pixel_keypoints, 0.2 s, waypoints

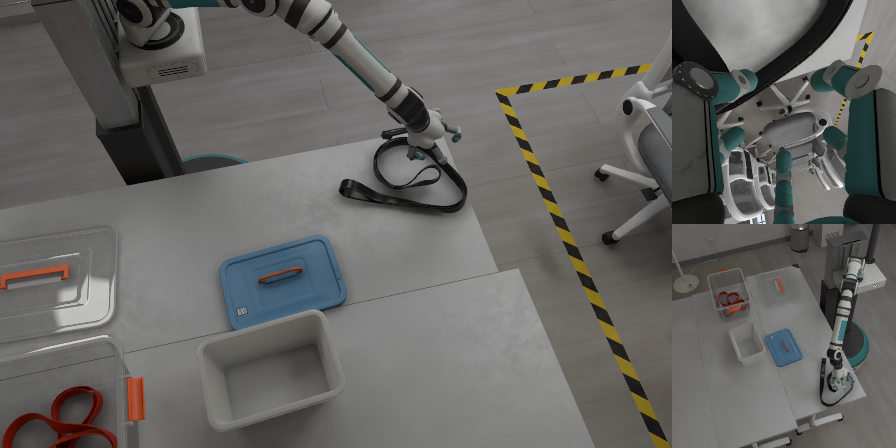R 270 -220 1541, 43 22 88, 70 -69 -17, 85, tips 0 -51 146, 48 -16 147, 30 41 146, -30 41 146, -48 -15 146. Camera 1345, -2 -50 -86

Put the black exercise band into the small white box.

R585354503584400503614356501t500500500i500500500m500500500r500500500l500500500
